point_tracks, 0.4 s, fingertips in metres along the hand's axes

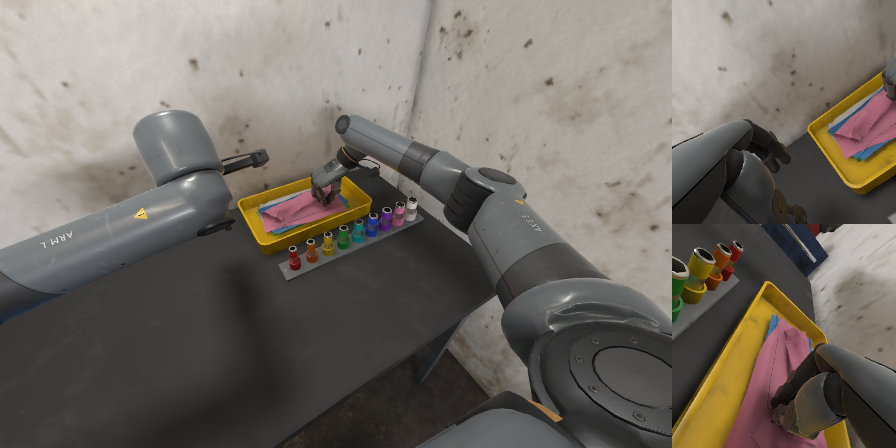R -31 -70 785, -7 62 78, -96 18 -22, 0, tips 17 38 124, 24 51 125, 6 50 126, -13 48 121. L -221 -24 504, -1 68 74, 53 63 -57, 51, tips 17 -13 124, 27 -80 125, 6 -80 125, -15 -79 121. Base. Camera 1313, 0 -74 -68
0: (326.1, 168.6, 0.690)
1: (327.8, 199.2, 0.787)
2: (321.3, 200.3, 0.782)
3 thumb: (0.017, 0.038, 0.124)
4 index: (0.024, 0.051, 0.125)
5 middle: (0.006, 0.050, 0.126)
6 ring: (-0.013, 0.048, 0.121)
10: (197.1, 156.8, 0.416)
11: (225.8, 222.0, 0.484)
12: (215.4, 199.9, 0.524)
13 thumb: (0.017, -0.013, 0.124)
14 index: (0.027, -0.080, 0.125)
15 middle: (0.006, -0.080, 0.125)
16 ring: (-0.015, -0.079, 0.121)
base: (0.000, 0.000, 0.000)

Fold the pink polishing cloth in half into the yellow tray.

0: (328.4, 169.0, 0.686)
1: (329.8, 199.9, 0.782)
2: (323.3, 200.9, 0.778)
3 thumb: (0.021, 0.073, 0.106)
4 index: (0.022, 0.029, 0.114)
5 middle: (0.006, 0.037, 0.119)
10: (229.1, 154.0, 0.482)
11: (249.6, 210.0, 0.554)
12: (240.0, 193.0, 0.589)
13 thumb: (0.017, -0.019, 0.123)
14 index: (0.026, -0.074, 0.124)
15 middle: (0.006, -0.076, 0.124)
16 ring: (-0.016, -0.076, 0.121)
